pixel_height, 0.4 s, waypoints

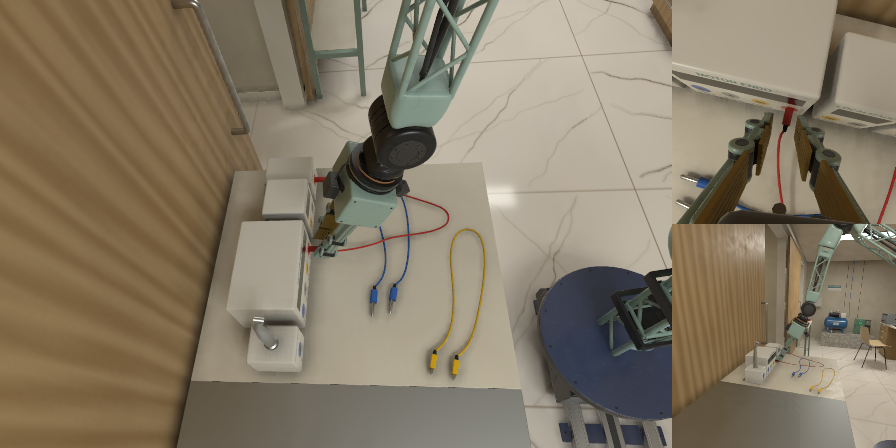R -108 746 413, -45 89 -2, -5 0 100, 32. Base. Camera 818, -10 85 52, 99 11 0

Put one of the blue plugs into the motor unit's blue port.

R339244098500450499500
